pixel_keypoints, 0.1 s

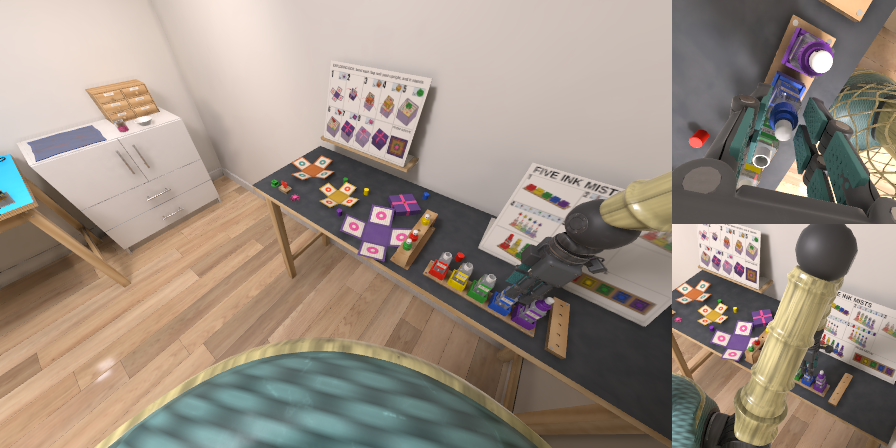R 456 158 555, 0 68 73, -50 63 -59, 34. Camera 623, 0 -69 -73

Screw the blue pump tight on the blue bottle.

R716553500676577509689611491
